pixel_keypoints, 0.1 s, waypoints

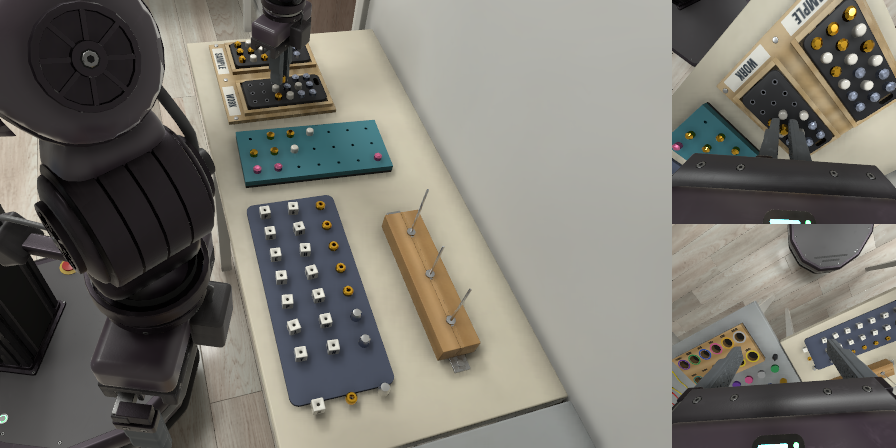R -127 111 442, -12 59 80, 8 -80 60, 110. L -98 -263 968, -12 60 80, 48 -67 57, 11. Base. Camera 693, 12 -59 -80

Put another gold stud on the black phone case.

R319596502 L437172515438259511433268518 B500500500
